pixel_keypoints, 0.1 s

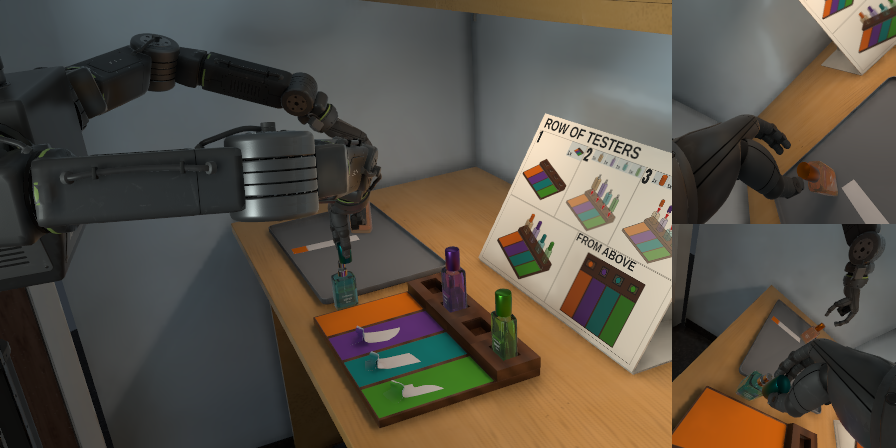R 14 39 1127, 12 91 39, -15 -37 91, 17, tips 13 23 104, 20 53 105, 5 52 105, -8 35 48, -18 35 43. L 42 -119 1433, 12 91 39, -95 21 -22, 39, tips 13 -14 104, 20 -65 105, 5 -66 106, -8 -33 56, -18 -33 50. Base. Camera 604, -12 -91 -39

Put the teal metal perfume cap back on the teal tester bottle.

R494430520504532526503523513t500512496i499494498m500494498r500501499l500500500 L512335500t500500500i500500500m500500500r500500500l500500500 B500500500
